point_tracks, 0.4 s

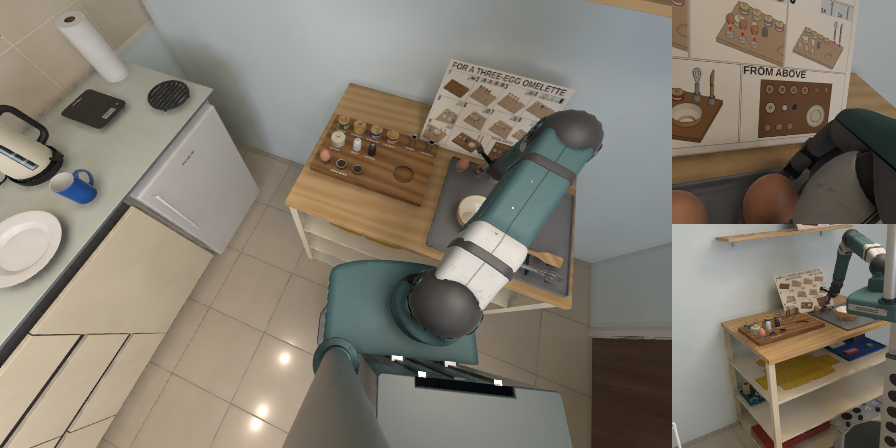R 574 -215 988, -16 5 99, 91 -39 16, 25, tips 15 16 125, 15 70 126, 6 43 74. Base. Camera 1727, 0 -39 -92
0: (506.5, 159.2, 0.870)
1: (476.5, 170.4, 0.984)
2: (485.8, 166.3, 0.992)
3: (0.015, 0.016, 0.125)
4: (0.015, 0.070, 0.126)
5: (0.006, 0.043, 0.074)
base: (0.000, 0.000, 0.000)

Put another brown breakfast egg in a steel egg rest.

0: (506.4, 159.3, 0.870)
1: (478.2, 169.7, 0.986)
2: (483.9, 167.2, 0.990)
3: (0.015, 0.029, 0.122)
4: (0.016, 0.059, 0.123)
5: (0.006, 0.043, 0.070)
